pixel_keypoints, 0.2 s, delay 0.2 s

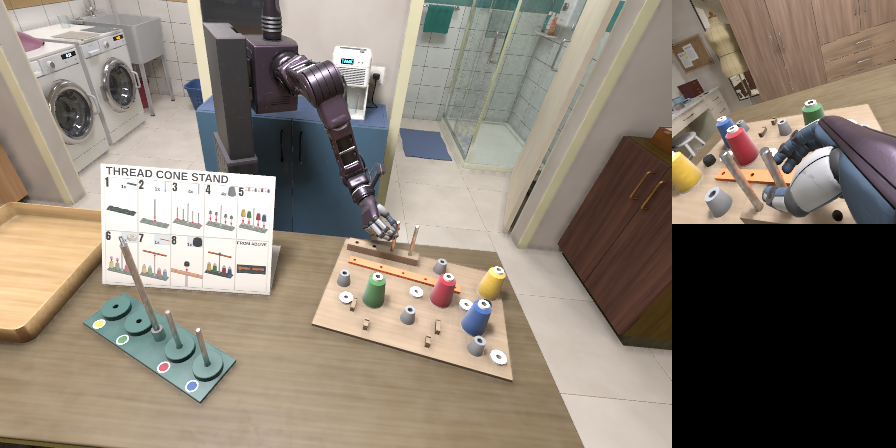R 155 19 922, 76 63 11, -35 55 -76, 22, tips 13 22 104, 20 57 105, 5 56 105, -8 34 55, -18 33 50. Base. Camera 1516, 7 -79 -61

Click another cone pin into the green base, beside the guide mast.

R523466500558505496555514505t500505500i500493500m500496500r500500500l500500499 B500500500
